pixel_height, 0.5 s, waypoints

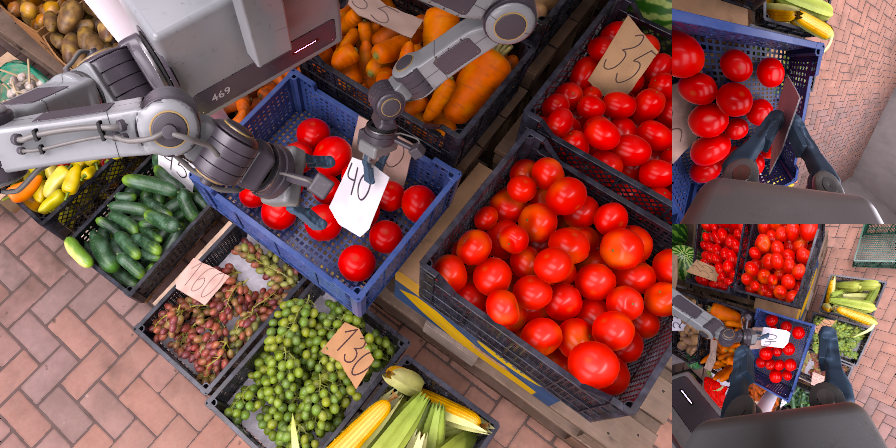R -66 737 385, 55 83 12, -14 24 -96, 72. L 9 1127 624, -17 87 -46, -68 -44 -58, 2. Base. Camera 1671, -6 91 41, 100 6 0

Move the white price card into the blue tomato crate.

R319191934500500500500 L337198446503498500498
